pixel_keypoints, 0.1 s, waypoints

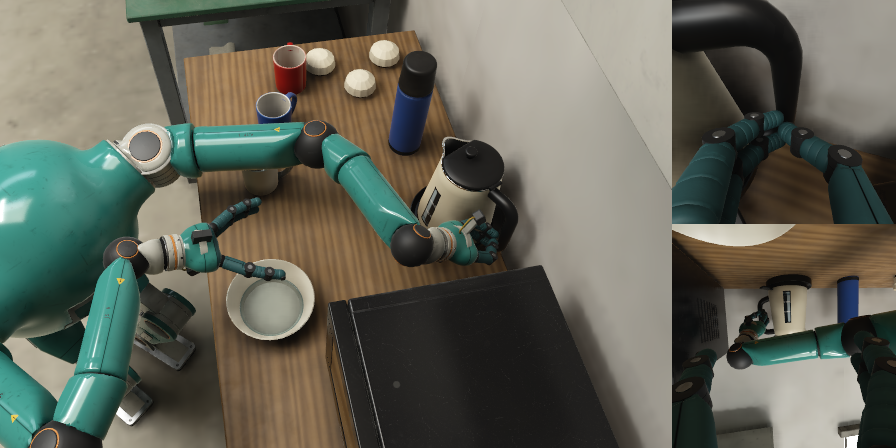R -127 27 1087, 89 -13 43, -35 -81 48, 126, tips 0 -75 146, 12 74 147, -12 74 146. L 301 34 1190, 74 -1 67, 42 78 -46, 0, tips 0 3 144, 12 -8 147, -12 -4 147. Camera 1145, 3 -51 -86

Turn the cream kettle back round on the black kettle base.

R361537501440573500416473500t500500500i500500500m500500500 L610530500652534499646522499t500498500i500504499m500502499
